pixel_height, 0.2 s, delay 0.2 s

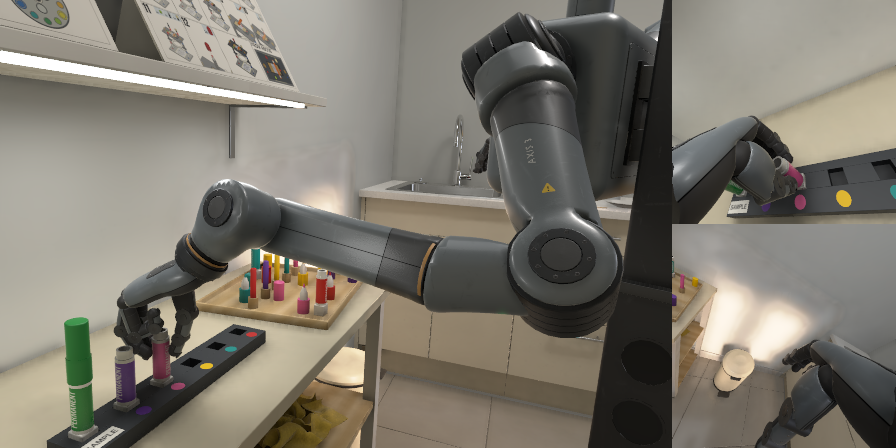R 445 76 1306, 0 100 0, -70 0 71, 96, tips 17 -13 122, 29 106 123, 6 107 125, -18 107 121. L -222 282 593, -3 99 12, 100 3 0, 17, tips 16 -27 124, 25 -61 125, 6 -61 124, -14 -43 56. Base. Camera 358, 1 18 98, 100 -4 0

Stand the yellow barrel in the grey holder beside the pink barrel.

R497169282 L159314116500500500515t501505499i501490499m500490500r500501508 B500500500
